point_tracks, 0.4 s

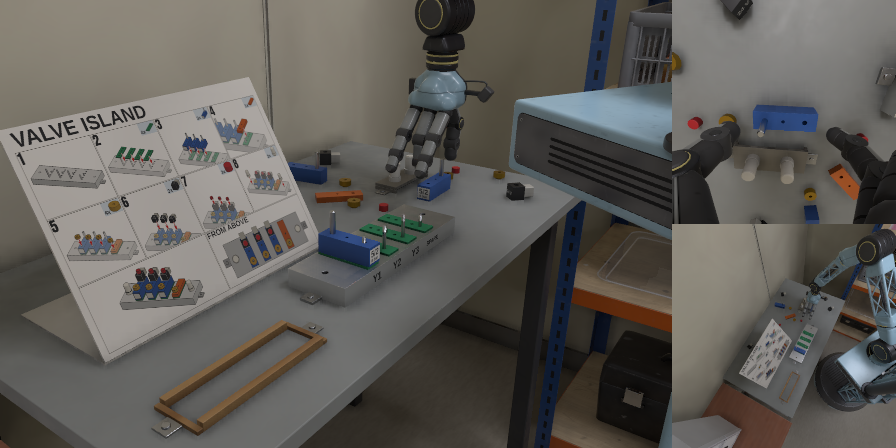R 198 -130 1293, 1 92 40, -57 33 -75, 102, tips 0 -64 176, 30 125 157, 0 62 178, -30 124 157. Base. Camera 460, -1 -92 -39
0: (438.9, 97.0, 1.246)
1: (449.1, 149.9, 1.339)
2: (420.9, 165.5, 1.247)
3: (0.000, -0.064, 0.176)
4: (0.030, 0.125, 0.157)
5: (0.000, 0.062, 0.178)
6: (-0.030, 0.124, 0.157)
base: (0.000, 0.000, 0.000)

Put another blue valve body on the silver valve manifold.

0: (438.2, 103.3, 1.249)
1: (448.5, 155.5, 1.343)
2: (420.0, 171.7, 1.251)
3: (0.000, -0.065, 0.176)
4: (0.030, 0.126, 0.157)
